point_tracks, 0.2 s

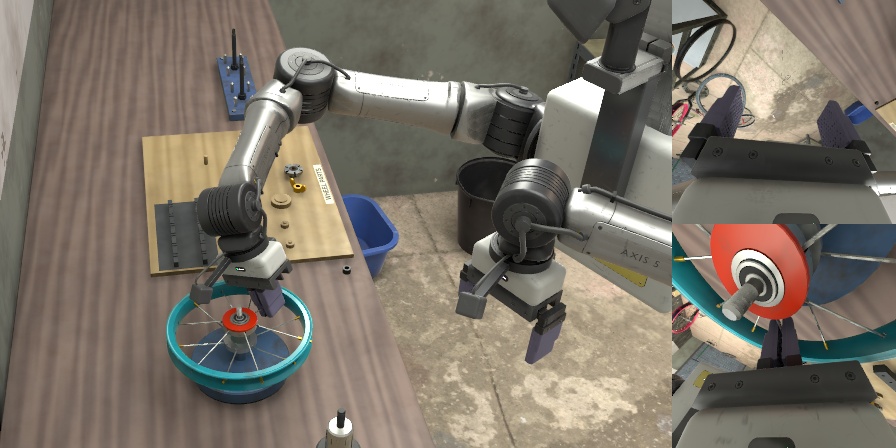R -100 122 1331, 31 82 48, -81 -4 59, 2. L 198 116 1018, -5 80 60, -64 -48 60, 94. Base. Camera 1830, 5 -80 -60
0: (242.0, 238.8, 1.274)
1: (275.5, 303.3, 1.325)
2: (264.5, 302.0, 1.338)
10: (522.0, 241.5, 0.946)
11: (468.5, 296.4, 1.052)
12: (542.3, 349.8, 0.984)
base: (0.000, 0.000, 0.000)

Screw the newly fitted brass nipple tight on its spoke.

0: (227.3, 239.9, 1.295)
1: (276.1, 300.9, 1.323)
2: (262.8, 304.0, 1.342)
10: (522.0, 241.5, 0.946)
11: (468.6, 296.4, 1.051)
12: (542.3, 349.8, 0.983)
